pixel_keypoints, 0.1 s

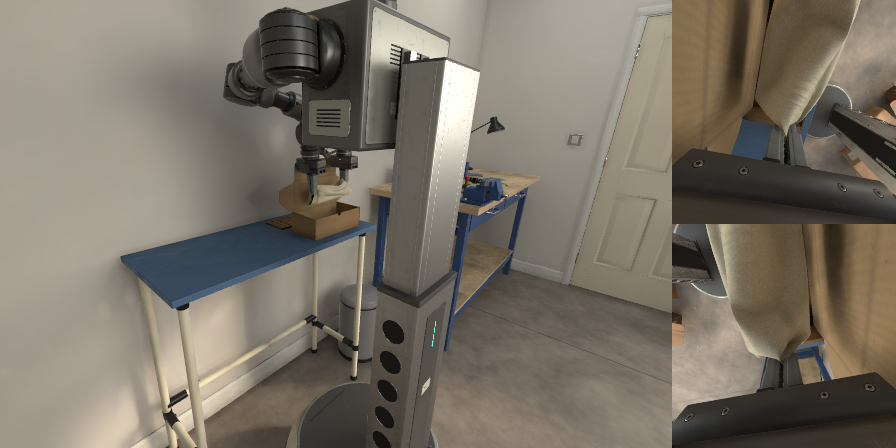R 34 -163 1308, 2 93 36, -75 -23 62, 2. L -86 -123 1177, 4 92 39, 75 23 -62, 3. Base. Camera 431, 3 -95 -31

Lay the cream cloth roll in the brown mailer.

R507398502508442505506441499 L474403503477451505475450500 B500500500
